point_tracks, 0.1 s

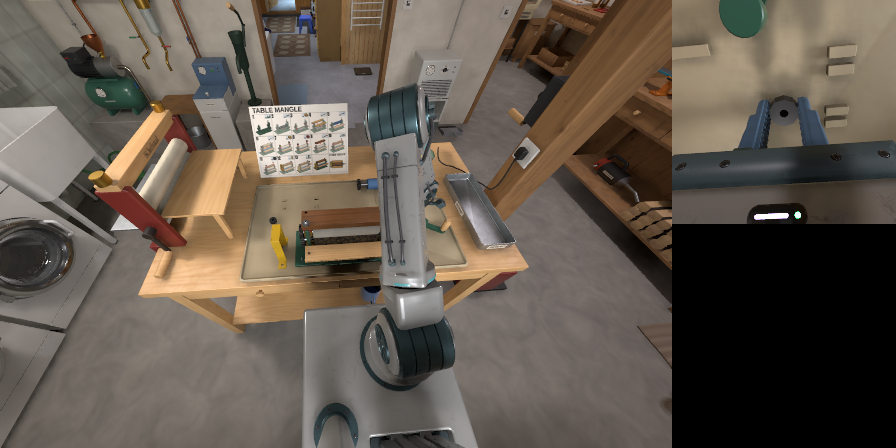R 266 13 871, -1 58 81, 7 81 -58, 28. Base. Camera 741, 0 -59 -81
0: (412.3, 206.6, 0.774)
1: (401.9, 221.5, 0.885)
2: (405.0, 231.6, 0.857)
base: (0.000, 0.000, 0.000)

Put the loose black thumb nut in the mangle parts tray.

0: (411.8, 208.1, 0.778)
1: (402.4, 225.5, 0.881)
2: (403.7, 229.7, 0.870)
